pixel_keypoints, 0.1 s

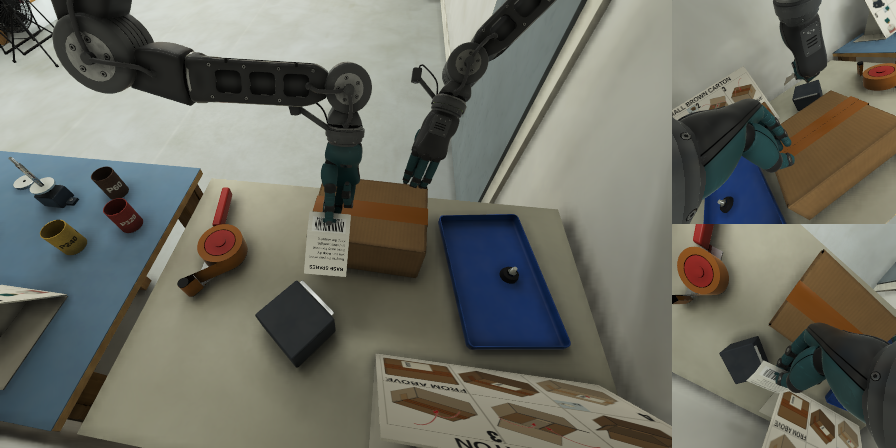R -12 -11 571, -13 98 -14, 11 16 98, 0, tips 15 40 124, 23 50 125, 6 52 124, -10 43 56. L 162 -105 675, -15 63 76, 35 -68 64, 13, tips 15 -33 125, 21 -60 126, 4 -61 125, -12 -62 122. Base. Camera 1482, -4 -58 -81

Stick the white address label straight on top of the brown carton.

R494386519495475516495479516t501510496i499495498m500497498r500500500 L595354500575419503572434497t500500500i500500500m500500501r500500500 B500500500
